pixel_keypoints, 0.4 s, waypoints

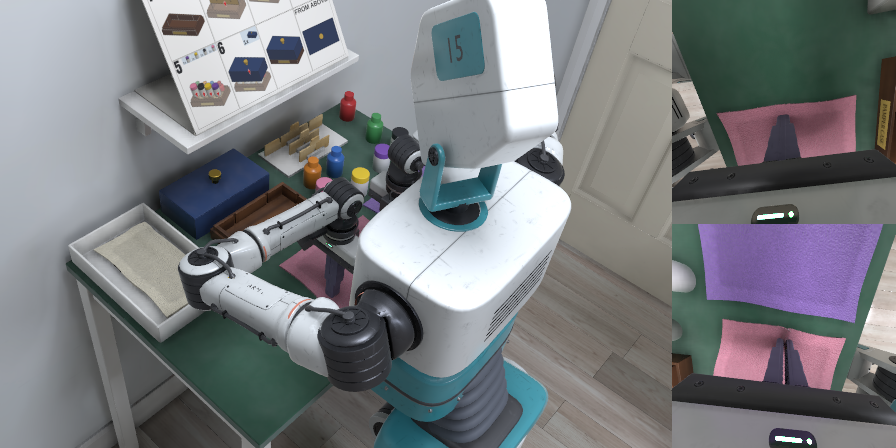R 121 46 1642, -7 71 70, 72 52 -45, 4. L -7 135 1539, -8 70 71, -72 -53 45, 0. Base. Camera 1194, 8 -71 -70

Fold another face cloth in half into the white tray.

R561471501550526500557533502 L500533497486582501504602492 B500500500
